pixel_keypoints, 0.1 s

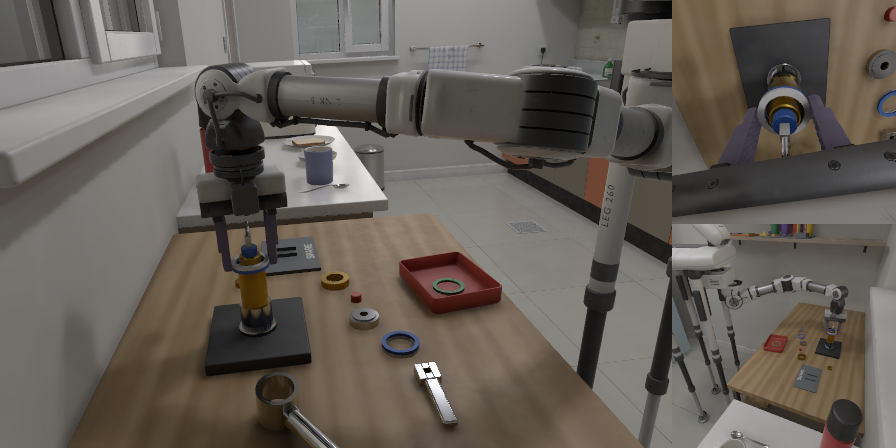R -119 46 699, 5 93 35, 96 -14 24, 51. Base. Camera 413, -5 -93 -35

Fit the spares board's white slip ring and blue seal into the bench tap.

R404440508393569509437557506 B500500500
